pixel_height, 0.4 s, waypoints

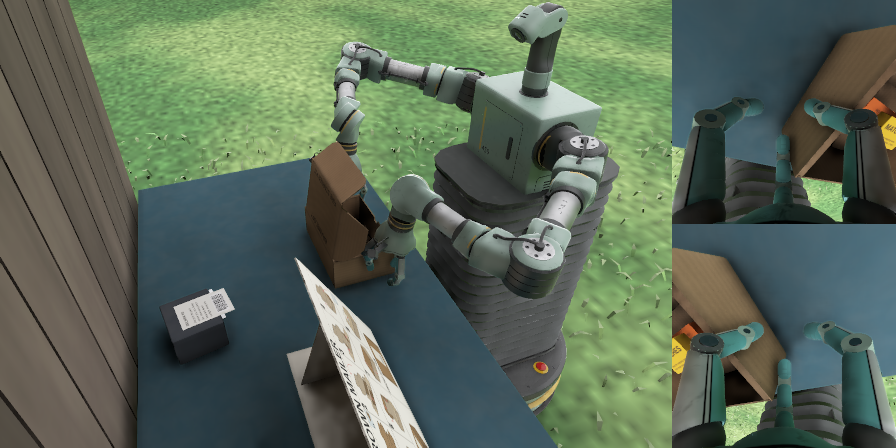R -7 803 1157, -8 98 -19, 65 20 74, 53, tips 0 -35 147, 30 17 147, -29 18 146. L 92 803 867, -18 98 9, -96 -20 18, 53, tips 0 35 147, 30 -18 146, -29 -18 147. Base. Camera 853, -2 61 79, 100 3 0

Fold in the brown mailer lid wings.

R339182085499507496500t500500500i500500500m499498500 L397270085504496499501t500501500i500500500m498502500
